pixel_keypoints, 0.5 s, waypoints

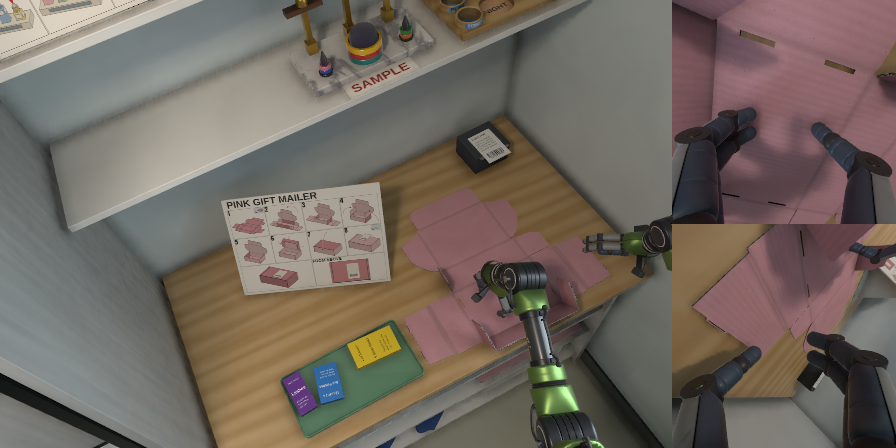R 677 64 1456, -57 13 81, -81 -25 -53, 49, tips 0 -34 145, 12 33 146, -12 33 147. L 415 199 1481, 14 55 82, -57 -64 52, 60, tips 0 39 146, 12 -38 147, -12 -38 147. Base. Camera 1411, -14 -54 -83

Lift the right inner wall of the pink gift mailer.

R797532528762538528748525535t500500500i500500500m500499500 L659583506643597507667632505t500501500i500501500m500501500 B500500500
